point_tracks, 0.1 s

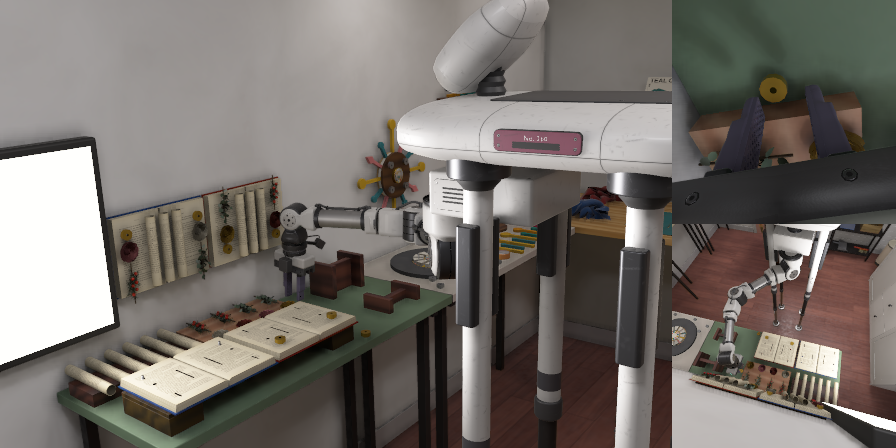R -116 193 1976, -2 95 30, 76 21 -61, 35. Base. Camera 723, -5 -97 -25
0: (293.4, 252.0, 1.940)
1: (286.1, 290.1, 1.993)
2: (300.4, 295.4, 1.960)
base: (0.000, 0.000, 0.000)

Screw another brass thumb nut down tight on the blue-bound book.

0: (291.2, 257.8, 1.951)
1: (284.0, 295.4, 2.004)
2: (298.2, 300.9, 1.971)
